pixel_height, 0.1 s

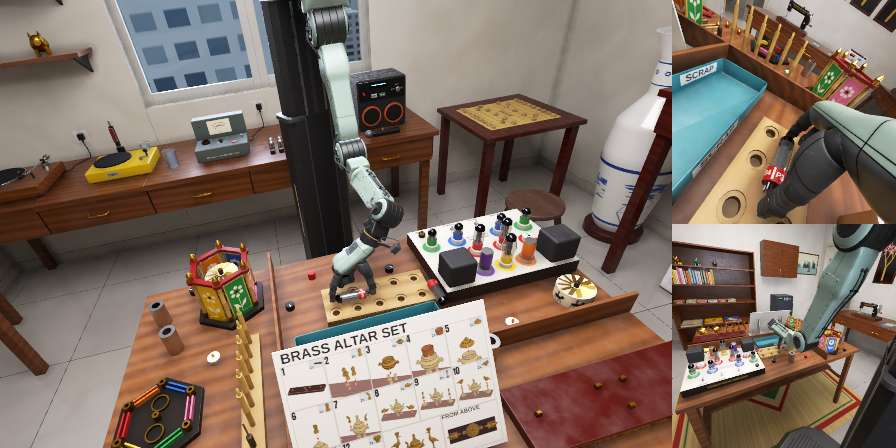R -33 771 759, 0 99 -14, -98 -3 -19, 70, tips 19 -5 149, 19 116 150, 8 53 76, -13 51 67. Base. Camera 818, -6 56 82, 99 10 0

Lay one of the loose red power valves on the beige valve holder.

R351290055500500500504t500496500i500505500m500500501r500500501 B500500500
